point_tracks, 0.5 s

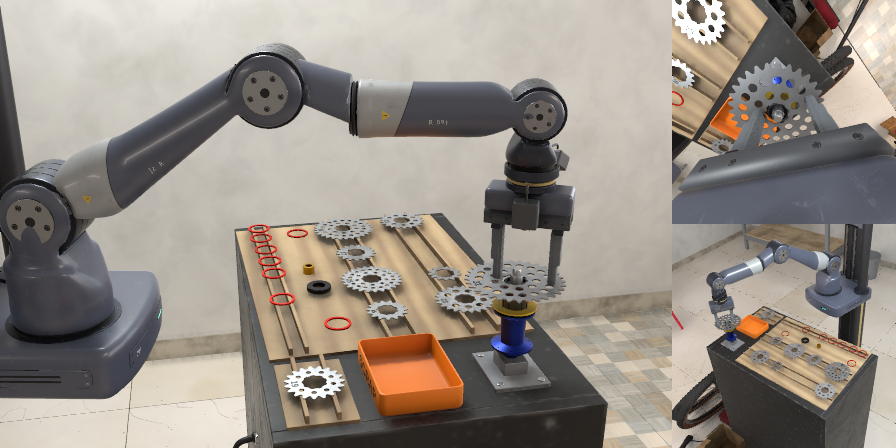R 257 64 1119, 2 93 36, 94 11 -33, 62. Base. Camera 624, -1 -93 -36
0: (529.5, 186.6, 1.076)
1: (493.7, 266.6, 1.133)
2: (554.7, 274.1, 1.106)
base: (0.000, 0.000, 0.000)

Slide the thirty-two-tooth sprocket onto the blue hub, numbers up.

0: (526.3, 185.0, 1.075)
1: (489.9, 265.0, 1.132)
2: (550.9, 272.8, 1.106)
